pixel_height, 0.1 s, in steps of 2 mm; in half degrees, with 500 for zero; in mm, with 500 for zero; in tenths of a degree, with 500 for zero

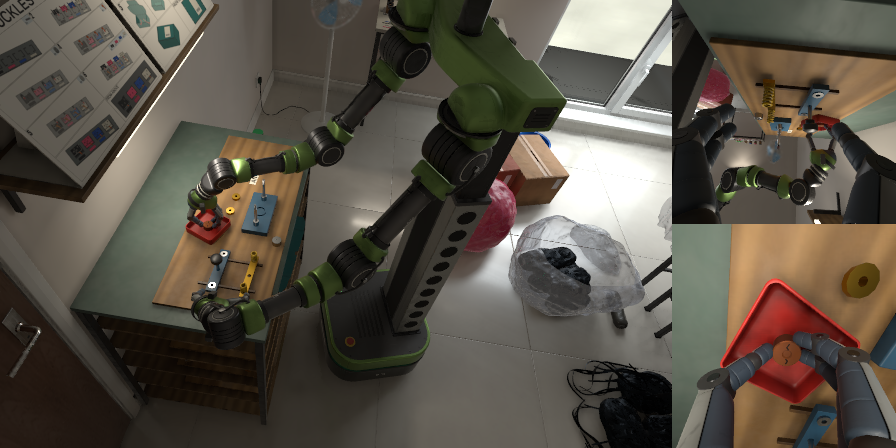R -309 1163 938, 1 100 1, 98 -1 20, 22, tips 0 -19 145, 12 18 146, -12 23 146. L -193 1078 613, 10 70 71, -99 0 14, 107, tips 0 63 145, 12 -61 146, -12 -61 147. Base. Camera 2082, 9 76 64, 99 -11 0

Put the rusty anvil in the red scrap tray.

R206222459500500500486t500503498i500497499m500496499 L223295502500500500501t500501500i500500500m500500500 B500500500
